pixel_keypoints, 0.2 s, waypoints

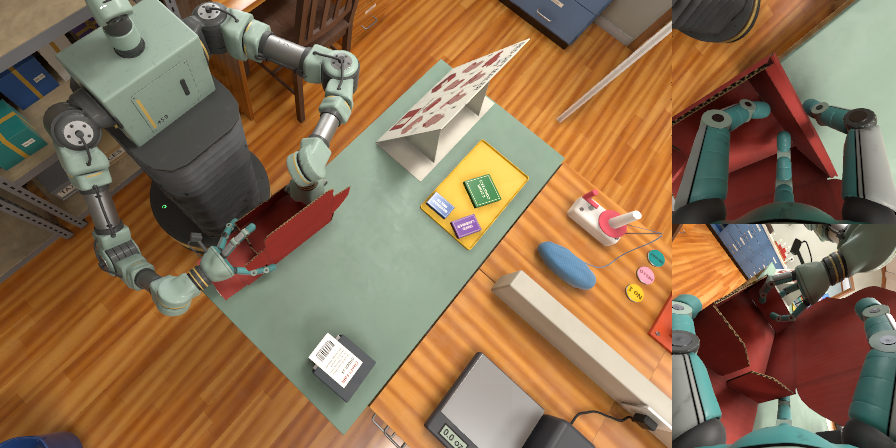R -216 37 983, 74 -58 33, 64 47 -60, 142, tips 0 -96 138, 76 44 142, -82 48 139. L -83 -70 1083, -7 27 96, 75 -62 22, 42, tips 0 32 146, 23 -13 145, -24 -14 145. Base. Camera 1919, 10 -29 -95

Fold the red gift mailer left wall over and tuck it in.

R379562500403498500434544500t500493494i506503497m493504494 L468444512475460507469467517t500468489i470517485m531518485 B500500500
